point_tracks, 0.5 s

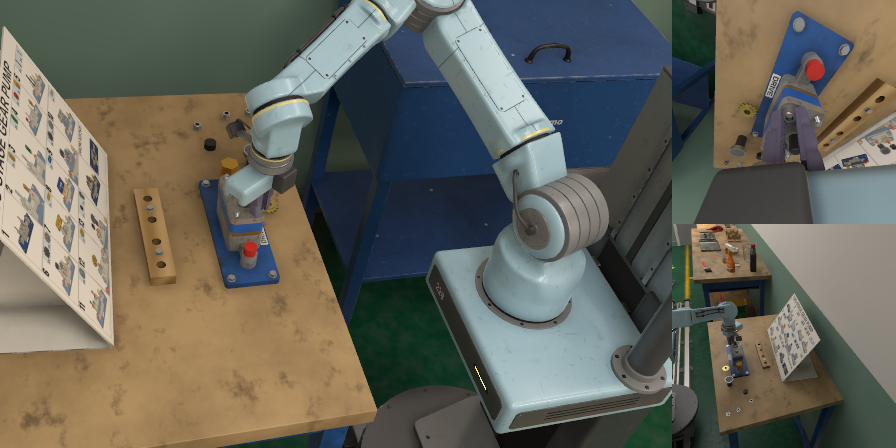R -117 -33 1400, -18 69 70, -61 48 -63, 12. Camera 1071, 17 -70 -69
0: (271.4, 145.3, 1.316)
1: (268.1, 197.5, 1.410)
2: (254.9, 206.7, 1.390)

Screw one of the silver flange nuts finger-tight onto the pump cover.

0: (271.9, 148.9, 1.313)
1: (268.7, 206.7, 1.398)
2: (256.3, 204.5, 1.397)
